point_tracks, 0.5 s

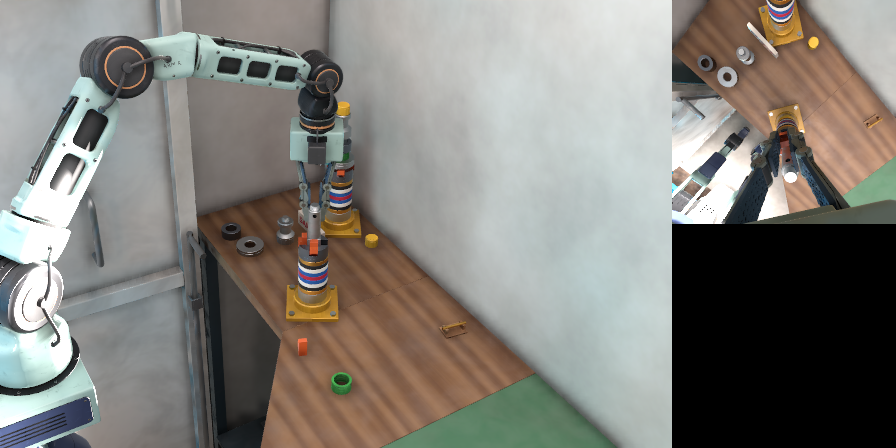R -41 -28 1571, -4 82 57, 100 2 5, 15. Base. Camera 1092, 4 -82 -57
0: (315.2, 153.7, 1.502)
1: (304.4, 208.1, 1.570)
2: (322.6, 208.4, 1.571)
base: (0.000, 0.000, 0.000)

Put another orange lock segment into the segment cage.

0: (314.4, 159.6, 1.501)
1: (306.5, 213.4, 1.570)
2: (320.2, 213.6, 1.571)
